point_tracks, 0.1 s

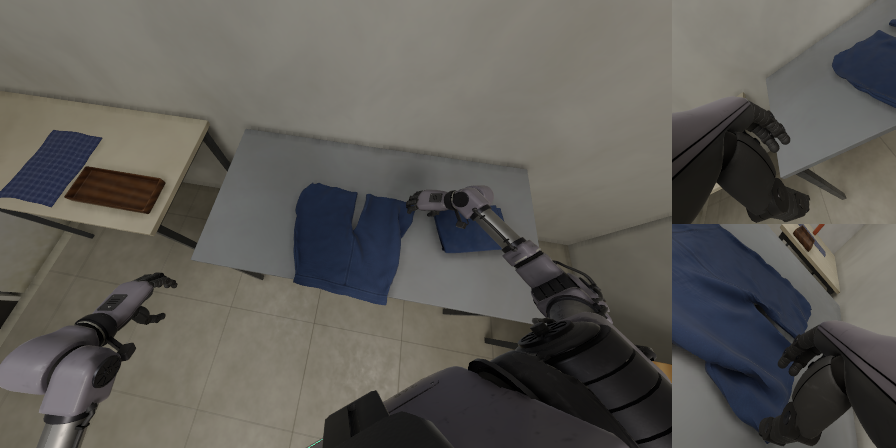R 327 -46 874, 3 23 97, -96 -25 9, 60, tips 15 9 124, 24 84 125, 5 85 125, -14 85 121, -36 85 109. L -439 195 575, 0 36 93, -3 93 -36, 60, tips 15 -9 124, 24 -84 125, 5 -84 125, -14 -84 121, -36 -85 109. Base. Head -25 69. Camera 929, 0 -36 -93
0: (430.7, 201.0, 0.757)
1: (429.2, 213.6, 0.870)
2: (408.7, 208.7, 0.878)
3: (0.015, 0.009, 0.124)
4: (0.024, 0.084, 0.125)
5: (0.005, 0.085, 0.125)
6: (-0.014, 0.085, 0.121)
7: (-0.036, 0.085, 0.109)
10: (122.6, 296.3, 0.463)
11: (159.1, 315.9, 0.561)
12: (168.7, 283.1, 0.590)
13: (0.015, -0.009, 0.124)
14: (0.024, -0.084, 0.125)
15: (0.005, -0.084, 0.125)
16: (-0.014, -0.084, 0.121)
17: (-0.036, -0.085, 0.109)
base: (0.000, 0.000, 0.000)
head: (-0.436, 1.199)

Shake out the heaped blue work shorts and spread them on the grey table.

0: (428.8, 204.1, 0.772)
1: (425.9, 216.4, 0.885)
2: (408.5, 211.8, 0.891)
3: (0.015, 0.015, 0.124)
4: (0.023, 0.078, 0.125)
5: (0.005, 0.080, 0.125)
6: (-0.014, 0.080, 0.121)
7: (-0.035, 0.079, 0.109)
10: (122.5, 296.3, 0.463)
11: (159.0, 316.0, 0.560)
12: (168.7, 283.1, 0.590)
16: (-0.014, -0.085, 0.121)
head: (-0.435, 1.199)
